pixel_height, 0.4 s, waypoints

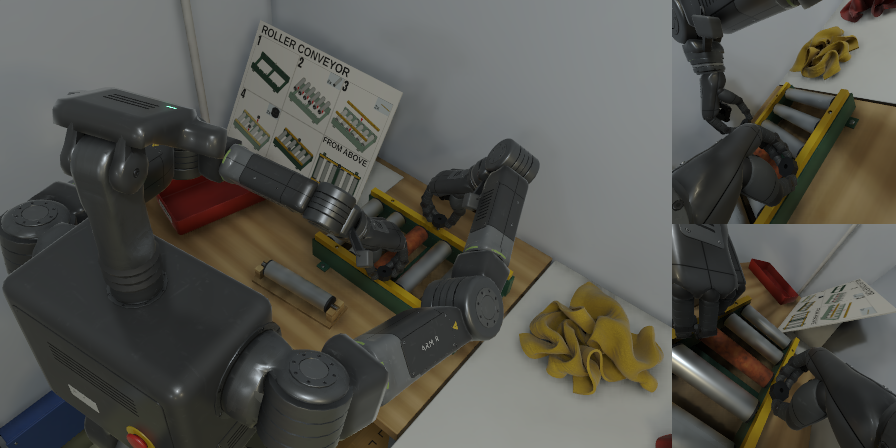R 224 931 887, 0 100 0, -79 0 62, 20, tips 15 30 124, 24 66 125, 7 63 125, -10 43 56, -22 42 51. L 100 941 758, 0 100 0, -92 0 -39, 20, tips 16 -30 124, 24 -66 125, 5 -63 125, -10 -43 56, -22 -42 51. Base. Camera 1026, 1 73 68, 100 -1 0

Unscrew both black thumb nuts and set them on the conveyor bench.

R440218096500500500485t503527489i498486495m499487494r500500500l501500500 L382271084500545500505t500502500i500497500m500497500r500500500l500500500 B500500500
